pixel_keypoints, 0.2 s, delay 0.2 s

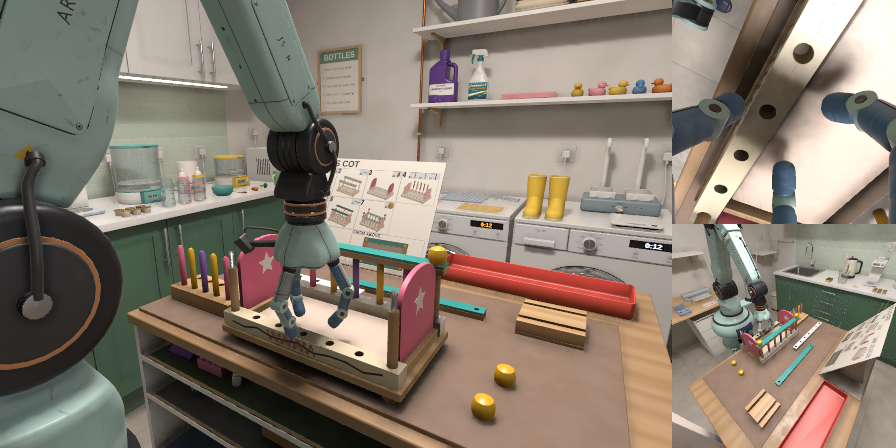R -41 140 579, 1 97 24, 56 -20 80, 57, tips 0 -37 147, 31 18 147, -32 18 147. Base. Camera 354, -1 -97 -24

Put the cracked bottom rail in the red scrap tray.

R469544508455675505488640510t500500500i500500500m500500500
